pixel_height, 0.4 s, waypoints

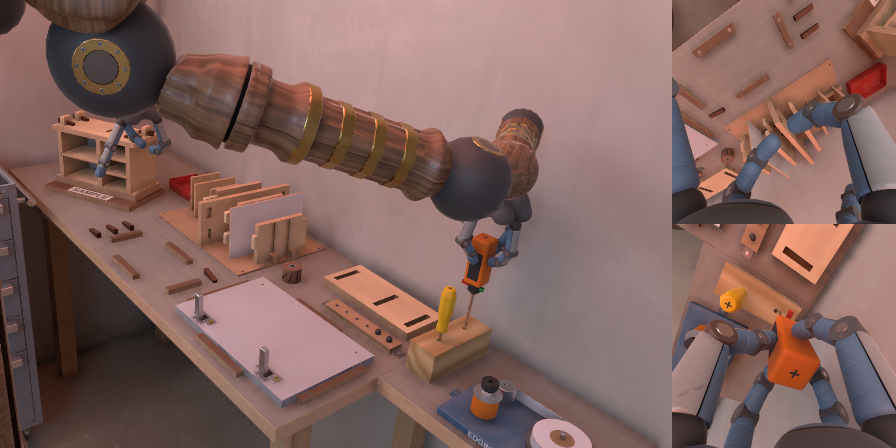R 367 571 1175, -3 99 11, 89 -3 45, 33, tips 0 -24 175, 32 -6 178, 12 29 177, -20 9 174. L -420 531 1525, 8 95 30, -84 -10 54, 18, tips 0 19 163, 146 0 158, 0 -19 163, -145 0 159. Base. Camera 822, 4 41 91, 99 -10 0

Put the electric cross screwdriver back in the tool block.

R482256249500500500485t500538472i441505451m488443451r547492457 L147148291500500500501t500500500i500500500m500500500r498500499 B500500500
